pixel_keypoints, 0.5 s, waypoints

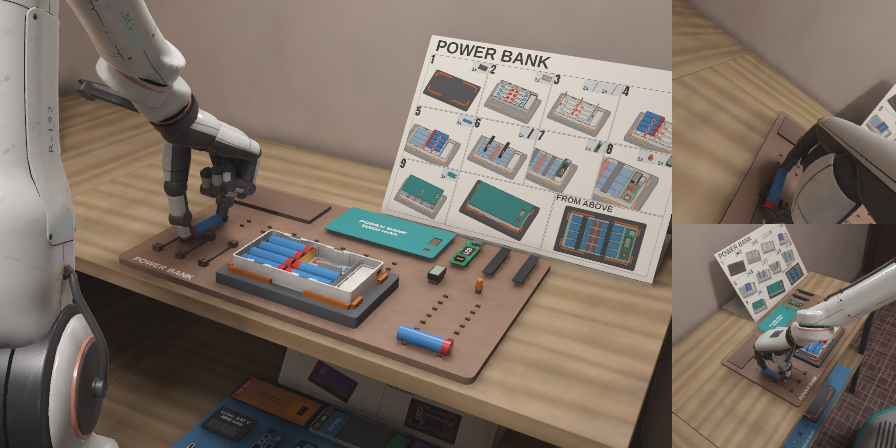R -192 -8 1155, -5 90 42, 51 -34 79, 38, tips 21 25 177, 21 106 178, 9 62 93, -14 58 83, -30 59 75. Camera 527, 4 -90 -43

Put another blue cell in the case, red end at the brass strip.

R383339465371465475395453462t501510499i501490499m500503495r499503496l500501497
